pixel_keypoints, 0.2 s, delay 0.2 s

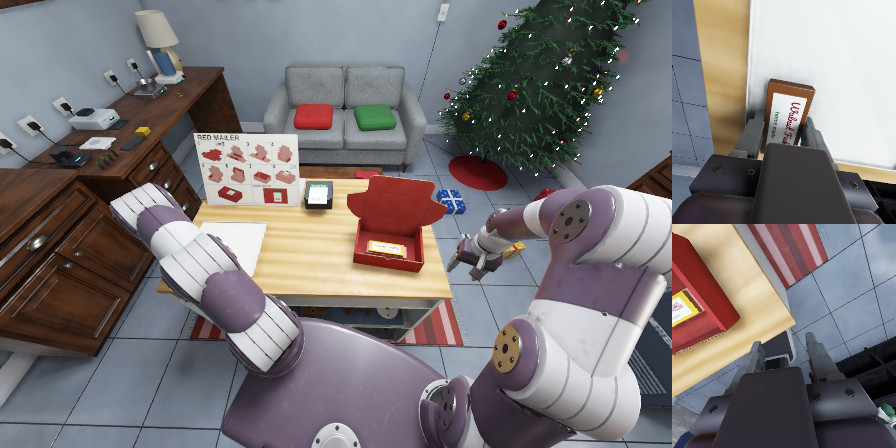R 380 141 673, 0 62 79, 91 32 -25, 60. L -512 132 825, -1 63 78, 100 1 0, 51. Base. Head 21 52. Camera 1544, 0 -62 -78

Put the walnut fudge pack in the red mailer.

R645537500611561500639576500 L341519479368548481351548481 B500500500 E499500
